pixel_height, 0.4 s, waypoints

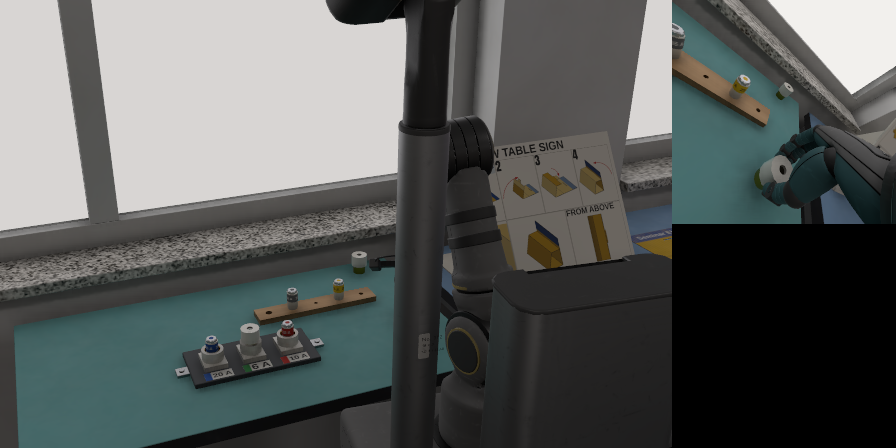R 128 748 1338, 0 100 -1, -1 1 100, 27, tips 13 19 104, 20 59 105, 5 58 105. Base. Camera 792, 0 40 92, 100 1 0

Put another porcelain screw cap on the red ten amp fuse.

R402286073501467500485t501514497i499493499m500493498 B500500500
